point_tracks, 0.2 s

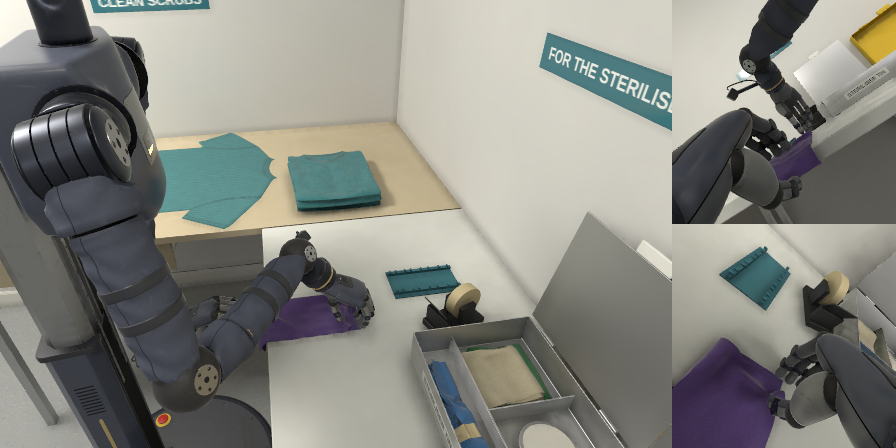R 29 206 997, 1 83 56, 99 -10 13, 23, tips 15 28 125, 21 66 125, 4 66 125, -13 66 122, -28 68 109. L -209 242 990, 83 44 34, -55 71 44, 34, tips 15 -22 124, 21 -71 126, 4 -72 125, -12 -72 122, -28 -74 109. Base. Camera 1611, -1 -83 -56
0: (348.4, 273.9, 0.930)
1: (338.7, 316.0, 0.995)
2: (357.4, 313.5, 1.000)
3: (0.015, 0.028, 0.125)
4: (0.021, 0.066, 0.125)
5: (0.004, 0.066, 0.125)
6: (-0.013, 0.066, 0.122)
7: (-0.028, 0.068, 0.109)
10: (190.3, 311.8, 0.949)
11: (235.6, 339.0, 1.002)
12: (246.8, 324.4, 0.978)
13: (0.015, -0.022, 0.124)
14: (0.021, -0.071, 0.126)
15: (0.004, -0.072, 0.125)
16: (-0.012, -0.072, 0.122)
17: (-0.028, -0.074, 0.109)
base: (0.000, 0.000, 0.000)

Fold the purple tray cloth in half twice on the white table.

0: (348.4, 276.5, 0.934)
1: (338.9, 318.2, 0.998)
2: (357.3, 315.8, 1.004)
3: (0.015, 0.028, 0.124)
10: (190.3, 311.8, 0.949)
11: (235.7, 338.9, 1.002)
12: (246.7, 324.5, 0.978)
15: (0.004, -0.072, 0.126)
17: (-0.027, -0.073, 0.109)
